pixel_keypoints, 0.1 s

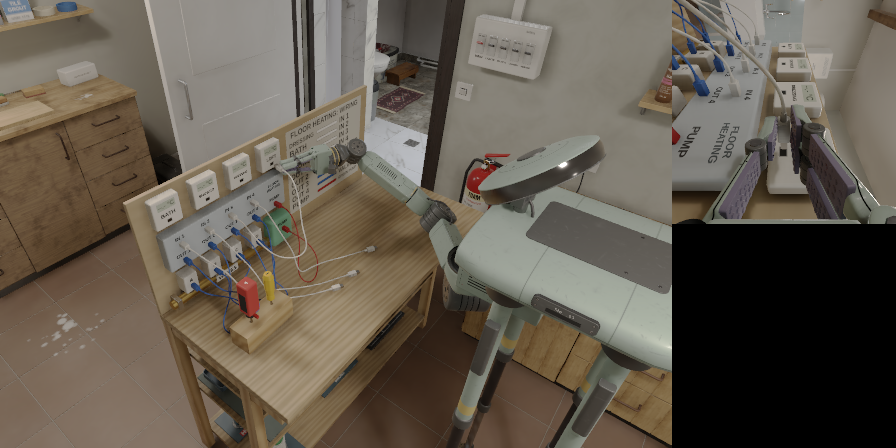R -156 -179 1500, -89 27 -36, 1 -79 -61, 13. Base. Camera 1919, 1 -79 -62

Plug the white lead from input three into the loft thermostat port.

R484403500451420497450411502 B500500500
